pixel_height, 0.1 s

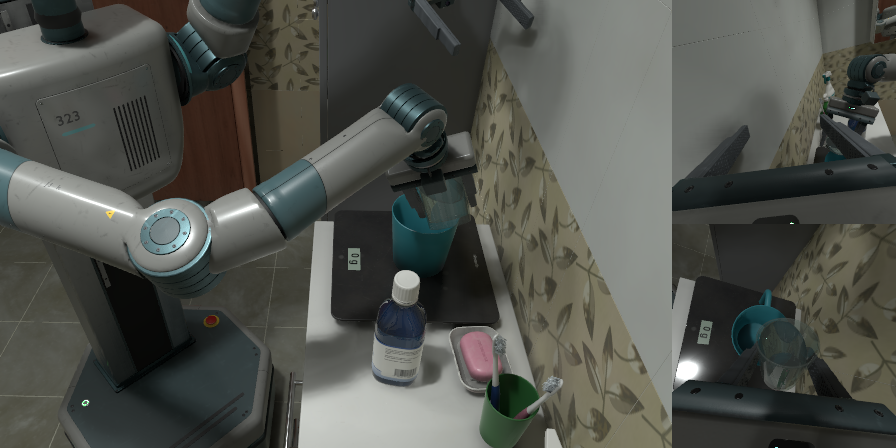R 193 592 728, 35 86 37, 93 -35 -6, 76. L 254 355 879, 43 32 -85, -90 17 -40, 128. Camera 786, 1 66 75, 100 -1 0

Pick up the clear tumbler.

R446203194488500495486 L489031431500500500500
